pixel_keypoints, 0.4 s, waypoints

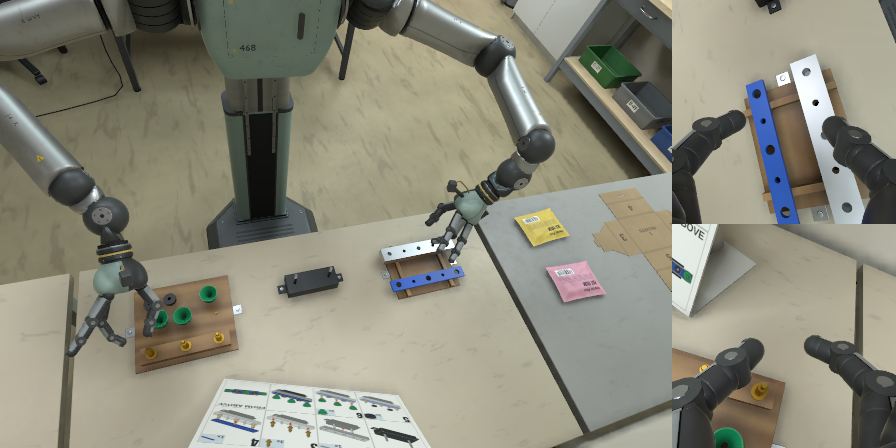R -395 214 734, 19 98 6, -74 19 -64, 29, tips 0 -24 145, 23 102 130, 0 22 147, -23 97 134. L 257 17 984, -68 57 45, 0 -62 79, 56, tips 0 38 145, 23 -103 129, 0 -36 147, -23 -103 129. Base. Camera 972, 15 -52 -84

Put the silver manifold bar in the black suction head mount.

R289592499316672502293682526t500499500i500501499m500500500r500505495 L637484541594505534606541546t500500500i500500500m500500500r500500500 B500500500
